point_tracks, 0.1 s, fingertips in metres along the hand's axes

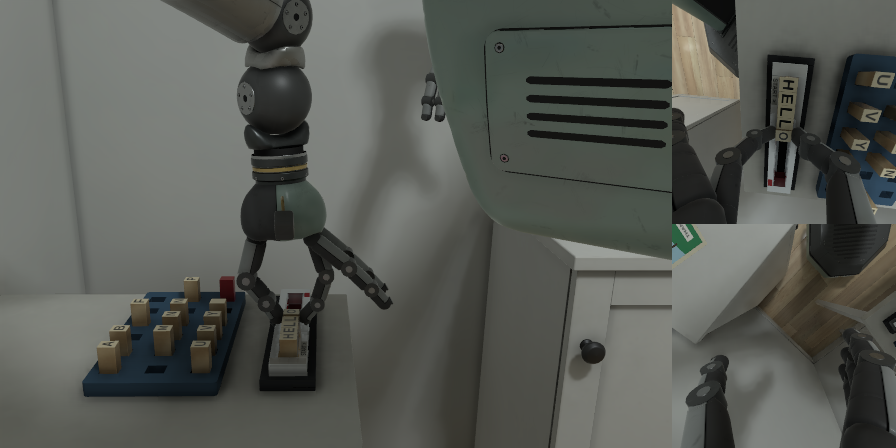R 202 -186 946, -1 96 27, -62 21 -76, 126, tips 0 -75 145, 23 74 147, 0 74 147, -23 74 147. L -51 95 664, 5 97 23, -100 6 -1, 14, tips 0 16 145, 23 -103 128, 0 -15 148, -23 -103 129. Base. Camera 325, 1 -96 -27
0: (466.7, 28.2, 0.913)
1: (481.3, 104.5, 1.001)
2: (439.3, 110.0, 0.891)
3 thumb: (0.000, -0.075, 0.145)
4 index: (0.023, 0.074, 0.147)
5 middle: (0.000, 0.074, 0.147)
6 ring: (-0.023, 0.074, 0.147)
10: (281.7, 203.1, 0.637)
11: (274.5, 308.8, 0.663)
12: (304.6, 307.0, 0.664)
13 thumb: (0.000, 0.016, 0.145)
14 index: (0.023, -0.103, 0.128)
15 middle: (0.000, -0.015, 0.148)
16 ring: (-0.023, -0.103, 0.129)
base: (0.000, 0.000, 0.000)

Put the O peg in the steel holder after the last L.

0: (466.8, 28.1, 0.913)
1: (481.4, 104.4, 1.001)
2: (439.5, 110.0, 0.891)
10: (281.6, 204.5, 0.636)
11: (275.0, 310.1, 0.663)
12: (303.8, 308.4, 0.664)
13 thumb: (0.000, 0.017, 0.145)
16 ring: (-0.023, -0.104, 0.129)
